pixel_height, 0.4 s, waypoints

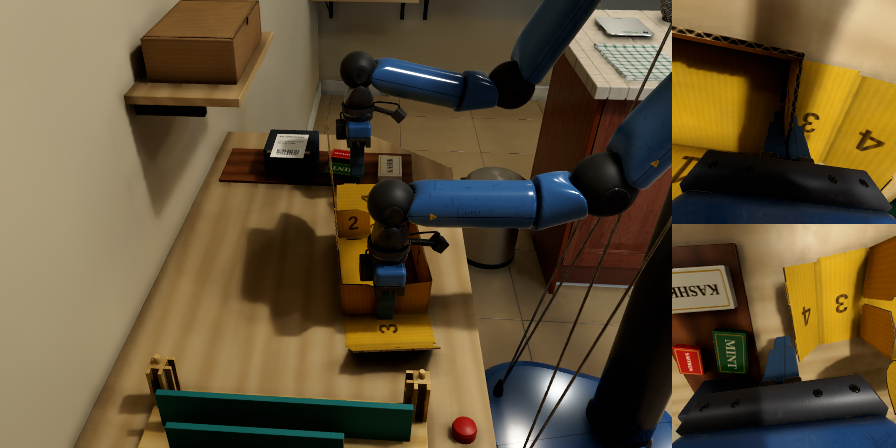R 44 678 1179, 0 100 -7, 4 -7 -100, 0. L 83 741 797, -1 100 0, 4 0 -100, 6. Base. Camera 755, 0 57 82, 100 0 0

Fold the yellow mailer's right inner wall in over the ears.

R355177056500500500501 L383314003500500499494 B500500500
